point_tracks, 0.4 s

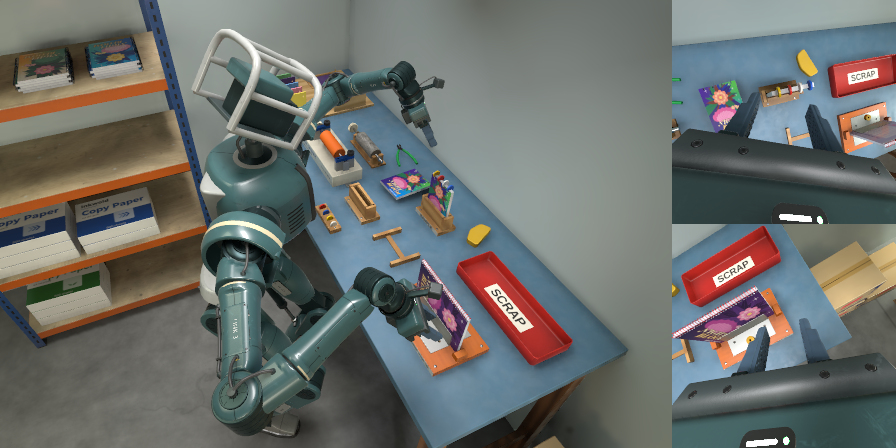R 204 215 976, 64 48 60, 13 71 -70, 40. L 280 -257 1363, 49 70 52, -1 60 -80, 60. Base. Camera 1898, 0 -71 -71
0: (400.0, 303.6, 0.903)
1: (427.6, 312.8, 0.996)
2: (435.4, 337.1, 0.955)
10: (413.4, 102.1, 1.301)
11: (431.9, 142.3, 1.331)
12: (427.7, 130.2, 1.395)
base: (0.000, 0.000, 0.000)

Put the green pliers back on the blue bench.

0: (400.0, 303.5, 0.903)
1: (427.6, 312.8, 0.996)
2: (435.4, 337.0, 0.955)
10: (407.8, 129.5, 1.314)
11: (426.5, 169.3, 1.333)
12: (432.0, 154.0, 1.387)
